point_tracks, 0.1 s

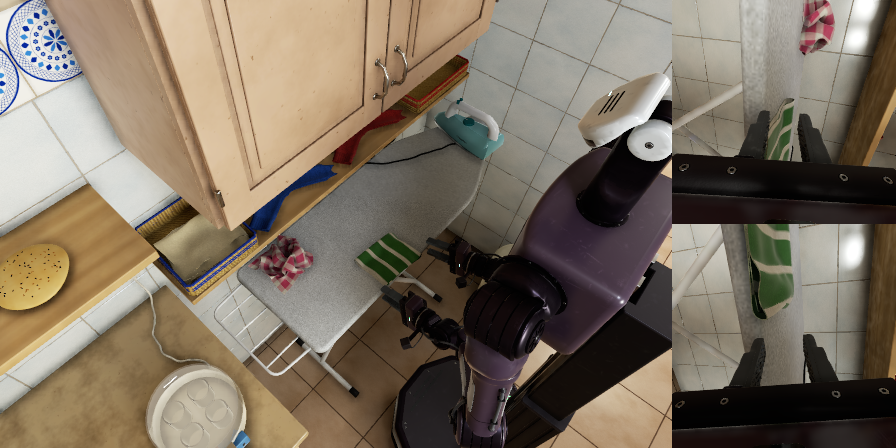R 294 71 1453, -78 -32 54, -19 -70 -69, 40. L 147 203 1364, -68 -41 60, -19 -70 -69, 30. Base. Camera 2140, -2 -58 -81
0: (466.4, 260.2, 1.388)
1: (430.7, 252.4, 1.474)
2: (429.8, 239.4, 1.432)
10: (418.1, 315.1, 1.292)
11: (384.6, 287.9, 1.347)
12: (386.5, 298.1, 1.382)
base: (0.000, 0.000, 0.000)

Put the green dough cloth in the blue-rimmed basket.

0: (466.2, 260.9, 1.391)
1: (430.5, 252.8, 1.476)
2: (429.7, 240.0, 1.434)
10: (418.2, 315.1, 1.292)
11: (384.6, 287.9, 1.347)
12: (386.5, 298.1, 1.382)
